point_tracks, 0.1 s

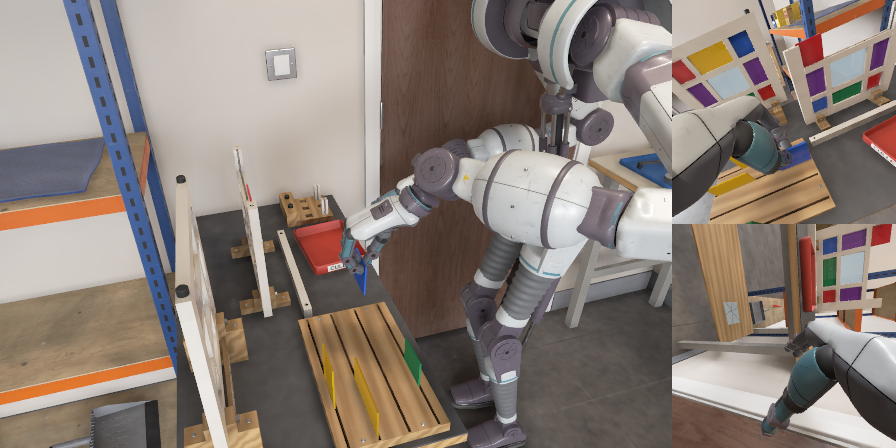R 189 -75 1614, -42 29 86, -78 37 -51, 119, tips 21 -14 152, 30 130 154, 6 130 154. L 56 73 1018, -9 74 67, 96 -11 25, 0, tips 22 -50 153, 30 -68 151, 5 -69 155. Base. Camera 774, -4 -85 -53
0: (413.4, 186.9, 1.511)
1: (408.0, 192.8, 1.649)
2: (377.3, 207.4, 1.579)
3: (0.021, -0.014, 0.152)
4: (0.030, 0.130, 0.154)
5: (0.006, 0.130, 0.154)
10: (370.1, 215.1, 0.938)
11: (366.6, 258.0, 1.021)
12: (357.4, 259.2, 1.016)
13: (0.022, -0.050, 0.153)
14: (0.030, -0.068, 0.151)
15: (0.005, -0.069, 0.155)
base: (0.000, 0.000, 0.000)

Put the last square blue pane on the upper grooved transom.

0: (413.4, 186.8, 1.512)
1: (407.9, 192.8, 1.650)
2: (377.3, 207.4, 1.579)
5: (0.006, 0.130, 0.155)
10: (351.4, 194.8, 0.953)
11: (349.8, 238.8, 1.036)
12: (340.6, 239.9, 1.031)
13: (0.025, -0.073, 0.144)
14: (0.030, -0.054, 0.145)
15: (0.006, -0.060, 0.151)
